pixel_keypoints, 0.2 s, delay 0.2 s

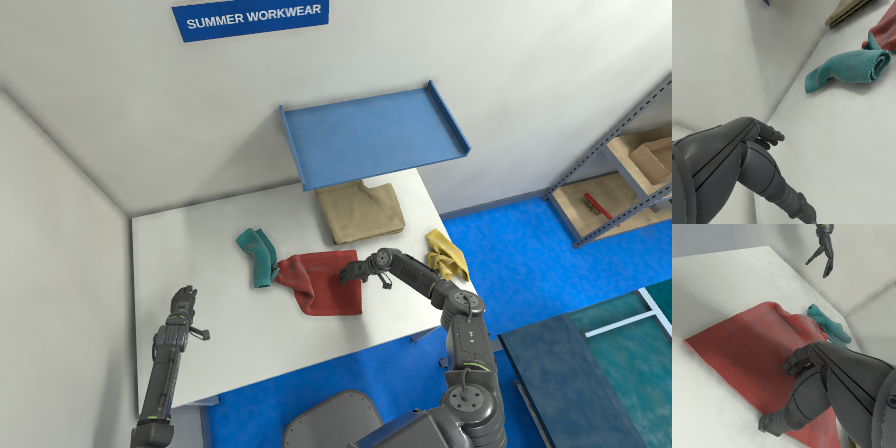R 63 204 1247, -6 47 88, -100 2 -7, 61, tips 12 2 105, 18 76 105, 3 76 105, -10 77 102, -23 78 91. L -452 257 1094, -23 30 93, 2 95 -30, 81, tips 13 11 103, 18 -87 105, 3 -90 106, -11 -90 102, -23 -85 87. Base. Camera 1214, 6 -47 -88

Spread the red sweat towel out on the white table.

R520568508529584508503585507t500500500i500499500m500499500r500499500l500500500 L350615500355645500358596500t500500501i500498500m500500500l500498499 B500500500
